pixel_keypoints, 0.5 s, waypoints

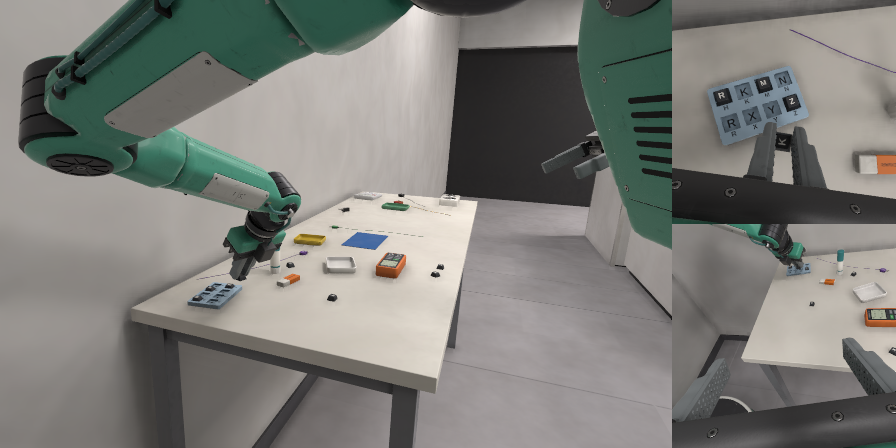R 399 -98 723, -89 44 14, 5 -19 98, 110. L -201 98 872, -44 71 55, 65 -16 74, 16. Base. Camera 373, 3 -97 -24

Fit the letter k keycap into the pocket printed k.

R794367500 L381514444390572462375573482 B500500500
